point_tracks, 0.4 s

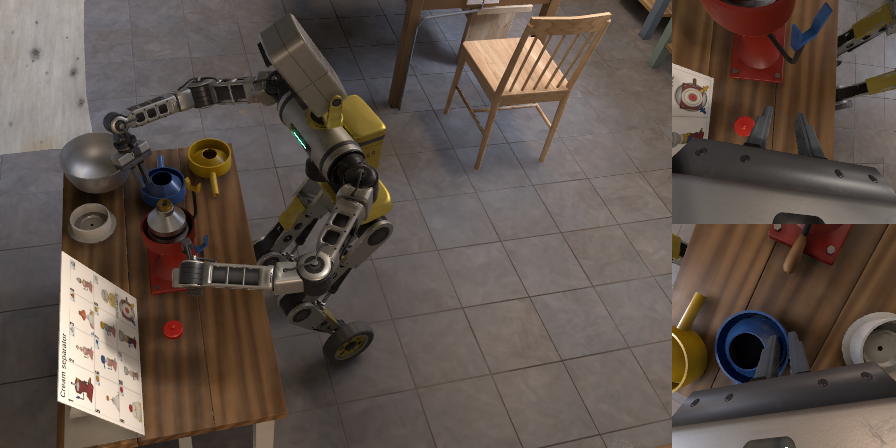R -607 -134 2063, 24 80 56, -61 57 -55, 14. L -367 152 1743, -13 16 98, 99 -2 14, 32. Base. Camera 1643, 9 -65 -76
0: (127.5, 147.9, 1.996)
1: (147.3, 177.7, 2.072)
2: (139.0, 183.5, 2.053)
10: (194.2, 276.2, 1.626)
11: (207.6, 279.6, 1.747)
12: (187.8, 280.3, 1.739)
base: (0.000, 0.000, 0.000)

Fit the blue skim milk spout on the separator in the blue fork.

0: (127.4, 148.0, 1.996)
1: (147.3, 177.8, 2.072)
2: (138.9, 183.5, 2.053)
10: (189.9, 296.0, 1.643)
11: (195.2, 293.3, 1.765)
12: (176.1, 298.6, 1.748)
